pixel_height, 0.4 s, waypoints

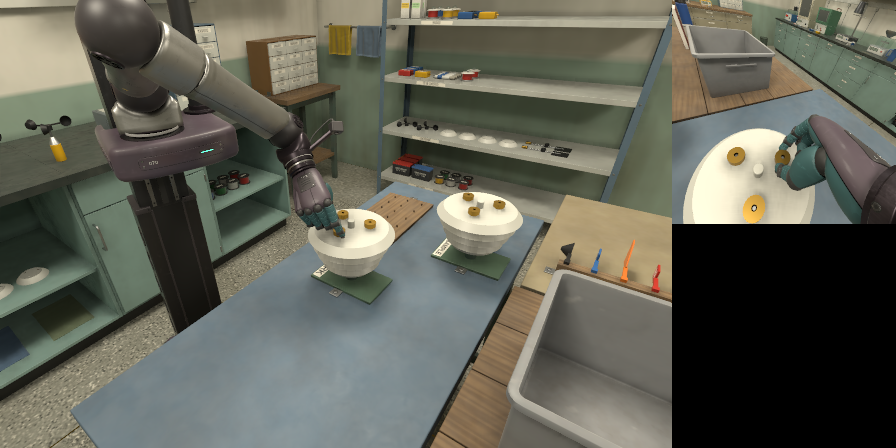R -4 414 672, 43 90 0, 6 -3 -100, 7, tips 11 33 123, 17 66 125, 7 45 63, -10 41 57, -22 41 52. Base. Camera 577, -1 51 86, 100 3 0

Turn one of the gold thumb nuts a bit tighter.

R337228161499537500493t513537481i506461479m500500499r500501499l500501499 B500500500
